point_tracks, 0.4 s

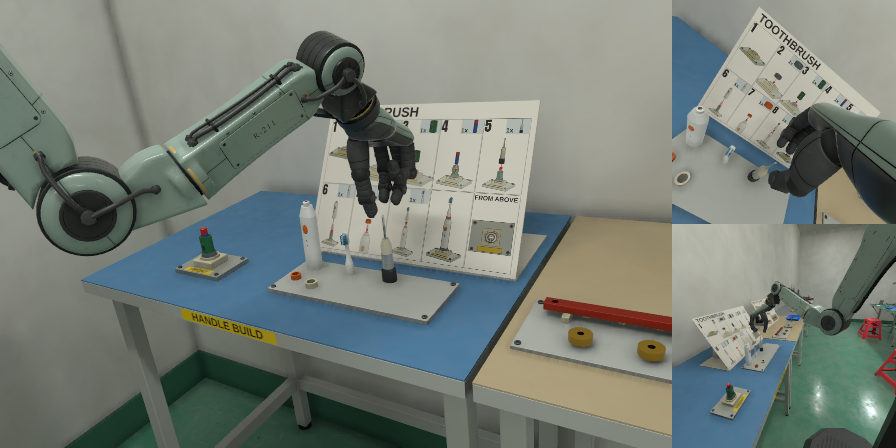R 72 -40 900, 12 93 36, 55 -36 75, 40, tips 19 26 149, 30 86 150, 8 85 150, -13 48 80. Camera 445, -13 -93 -35
0: (372.1, 125.2, 0.857)
1: (370.2, 204.7, 0.877)
2: (388.4, 192.4, 0.923)
3: (0.019, 0.026, 0.149)
4: (0.030, 0.086, 0.150)
5: (0.008, 0.085, 0.150)
6: (-0.013, 0.048, 0.080)

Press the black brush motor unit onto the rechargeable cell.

0: (372.5, 128.1, 0.858)
1: (371.3, 207.4, 0.878)
2: (389.3, 194.9, 0.923)
3: (0.020, 0.026, 0.149)
4: (0.030, 0.085, 0.150)
